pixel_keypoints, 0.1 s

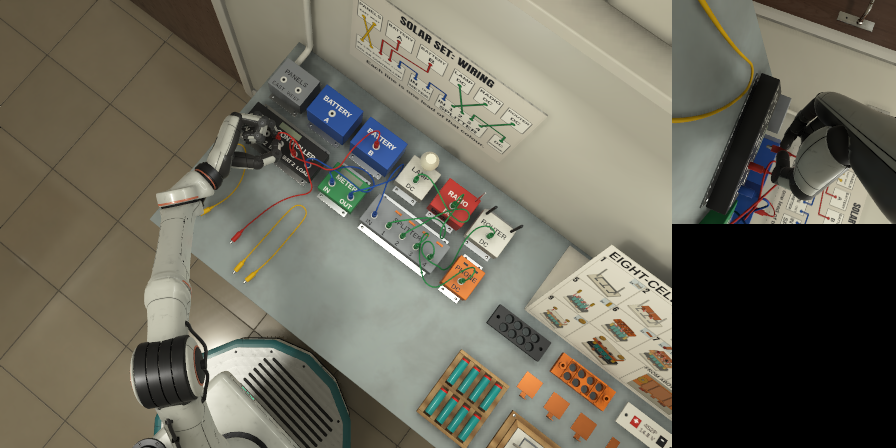R -126 -202 1371, 91 -14 38, -21 -96 16, 0, tips 25 52 154, 26 78 157, 9 64 88, -14 61 79, -31 59 72. Base. Camera 1404, 1 -16 -99

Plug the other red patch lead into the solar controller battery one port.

R395377502446377502444361502t501506497i501495498m500499501r499501500l501499500 B500500500
